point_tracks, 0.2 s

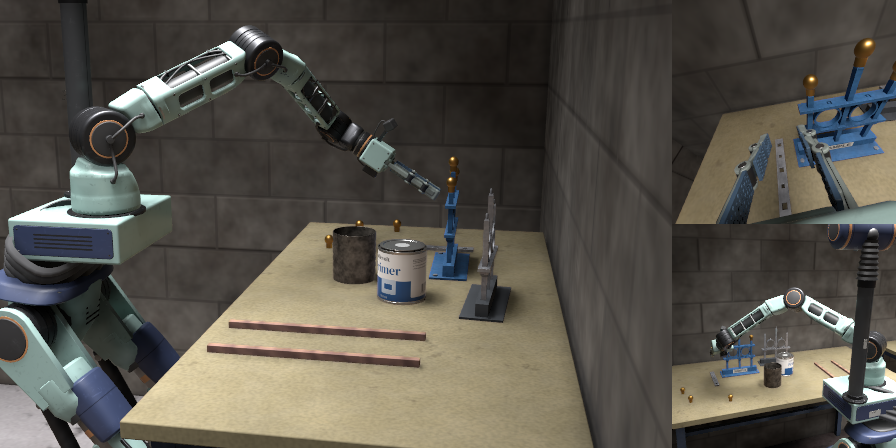R 227 -82 2012, 83 56 -4, -15 14 -98, 47. Base. Camera 533, 0 -97 -23
0: (388.0, 161.3, 2.017)
1: (429.9, 187.6, 2.045)
2: (428.9, 190.5, 1.979)
base: (0.000, 0.000, 0.000)

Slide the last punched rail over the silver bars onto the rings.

0: (387.3, 179.8, 2.042)
1: (428.5, 205.6, 2.071)
2: (426.9, 210.4, 2.006)
